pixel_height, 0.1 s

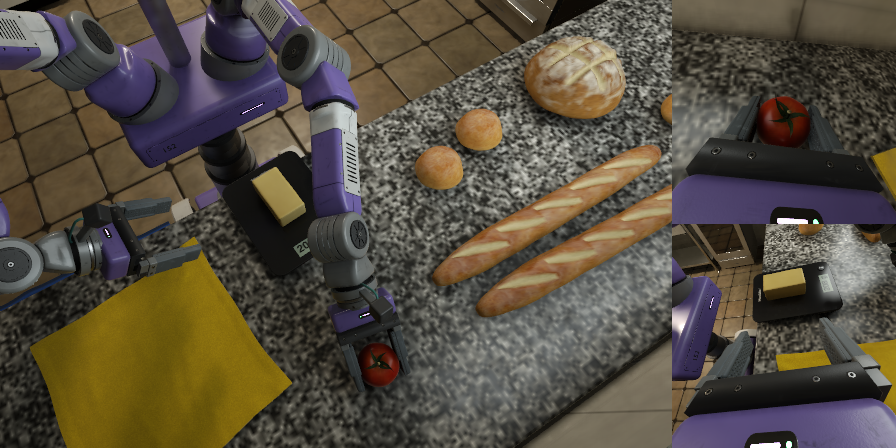R -280 612 280, 66 57 48, 58 0 -81, 94. L 42 698 68, 27 55 -79, -94 0 -33, 64. Camera 724, -4 91 42, 100 4 0

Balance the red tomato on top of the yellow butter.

R176228112 L378365049500501500496
